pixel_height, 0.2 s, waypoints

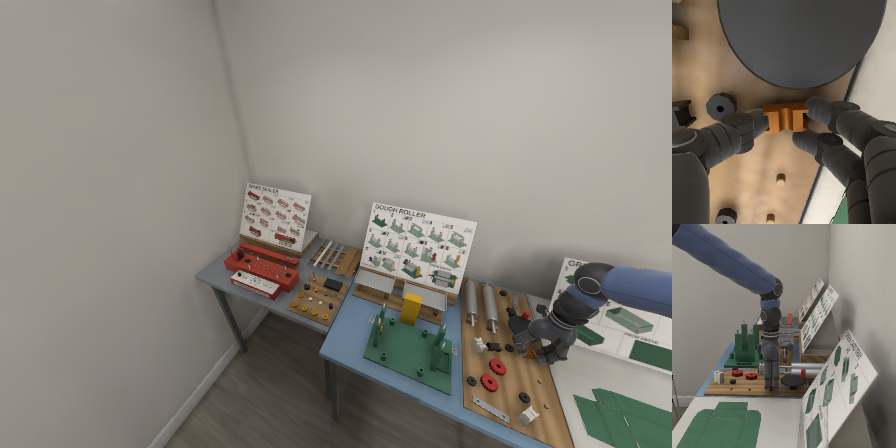R 659 792 386, 0 100 0, 96 0 -27, 26, tips 0 -25 176, 15 28 179, -15 19 176. Base. Camera 824, 0 56 83, 100 1 0

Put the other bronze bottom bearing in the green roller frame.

R531352032500500500485t500511497i500483495m500500500 B500500500
